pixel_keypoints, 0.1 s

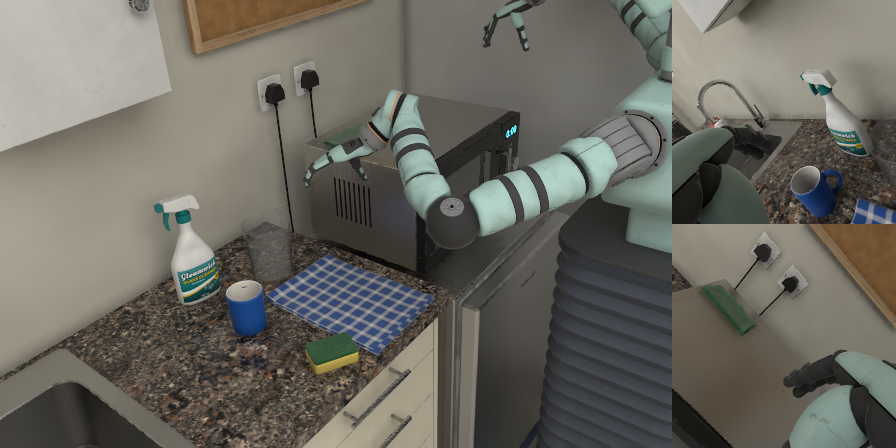R 398 -420 1475, 8 87 49, -77 -26 59, 81, tips 13 -10 103, 18 89 104, 3 90 105. L -1 -88 1322, -18 76 63, 93 -8 36, 81, tips 13 27 93, 18 -105 94, 3 -106 95. Camera 871, -7 -87 -49

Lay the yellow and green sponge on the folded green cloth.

R670153499688235499648229499 L508401467520464475475471477t500500500m500500500
